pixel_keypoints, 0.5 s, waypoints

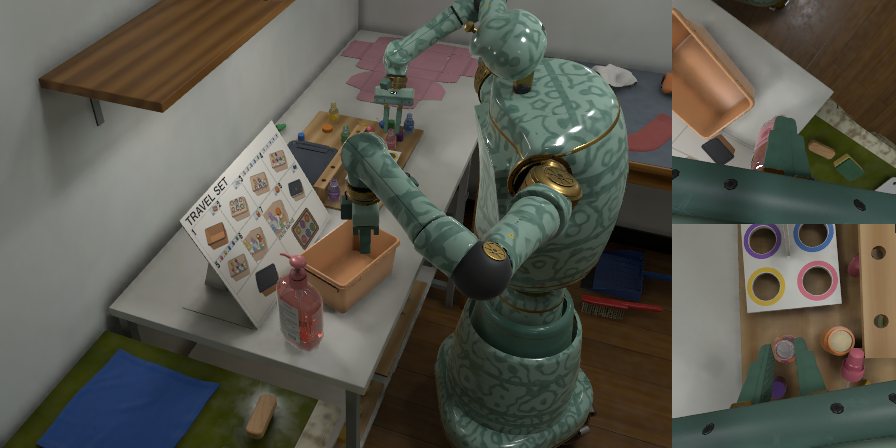R 162 -278 2004, -7 97 25, -98 -11 17, 22. L 56 43 1316, 3 78 62, -1 62 -78, 0. Base. Camera 1898, -2 -78 -63

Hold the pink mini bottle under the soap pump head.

R558291497557353498551353496 L528457499528537500528527500
